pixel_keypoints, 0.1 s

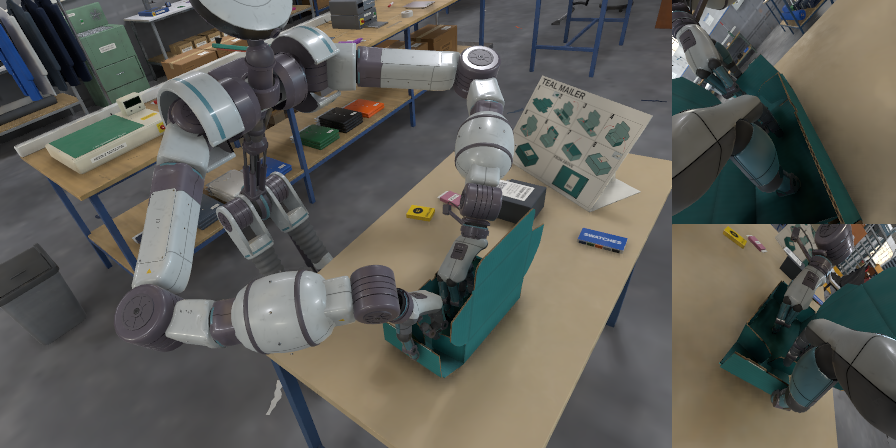R 192 254 933, 23 85 47, 74 -47 48, 31, tips 21 22 153, 22 92 154, 9 54 93. L 314 189 1086, 29 83 48, 67 -53 52, 53, tips 20 -7 153, 22 -106 155, 9 -55 93. Base. Camera 1673, -17 -78 -60

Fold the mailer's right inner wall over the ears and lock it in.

R574610480576685482593660485t501495500i500504500m500500500 L616564511629608507617629514t505489500i500499499m500500499
